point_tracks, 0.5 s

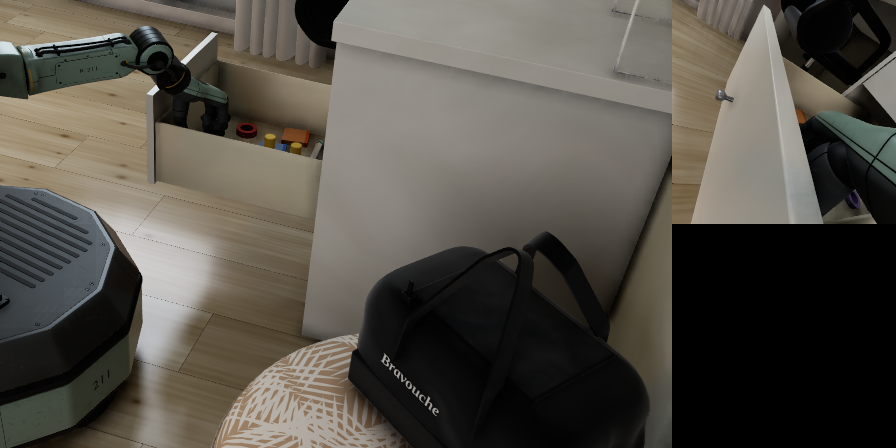R -286 -180 1761, -7 83 55, 70 -36 62, 36, tips 19 28 148, 31 84 150, 8 83 150, -13 48 79. Camera 1271, 11 -81 -58
0: (197.1, 84.0, 1.695)
1: (187.4, 140.9, 1.744)
2: (208.9, 133.0, 1.779)
3: (0.019, 0.028, 0.148)
4: (0.031, 0.084, 0.150)
5: (0.008, 0.083, 0.150)
6: (-0.013, 0.048, 0.079)

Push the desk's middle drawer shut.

0: (198.5, 56.8, 1.665)
1: (188.0, 115.1, 1.715)
2: (210.9, 108.3, 1.748)
3: (0.020, 0.028, 0.148)
6: (-0.013, 0.048, 0.080)
